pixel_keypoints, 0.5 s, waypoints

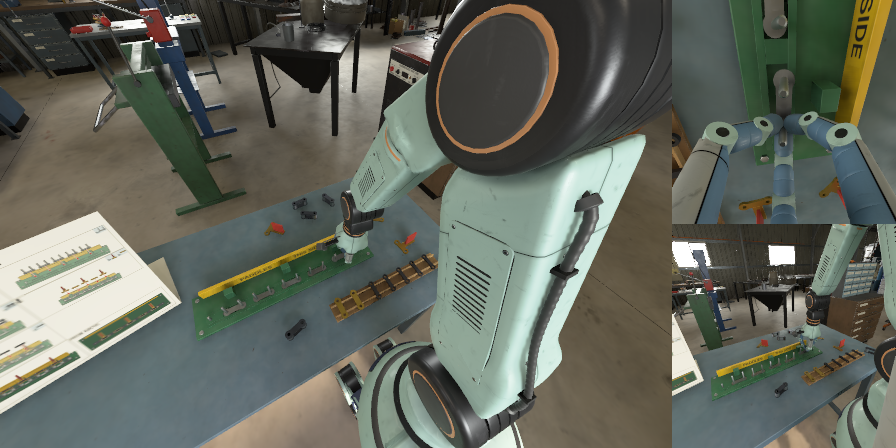R 34 83 689, -8 49 87, 7 -86 50, 2, tips 0 -10 146, 8 4 145, -8 4 145. Base. Head -28 52. Camera 643, 0 -62 -79

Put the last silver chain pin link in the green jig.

R516514508510544510510538504t500507497i490495494m510494494
